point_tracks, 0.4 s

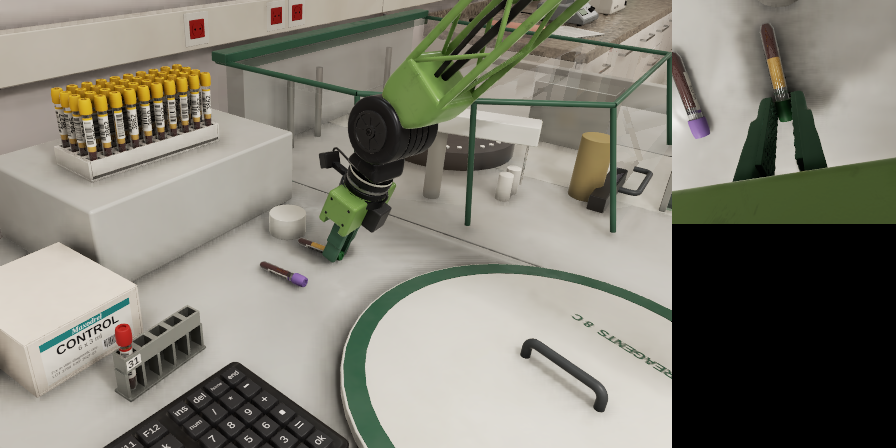R -4 49 912, -32 72 61, 57 -37 73, 16. Camera 479, 4 -88 -47
0: (359.2, 196.3, 0.839)
1: (325.3, 259.6, 0.899)
2: (338.7, 250.2, 0.925)

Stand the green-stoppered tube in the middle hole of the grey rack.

0: (357.2, 185.6, 0.834)
1: (327.2, 250.3, 0.896)
2: (335.3, 245.7, 0.911)
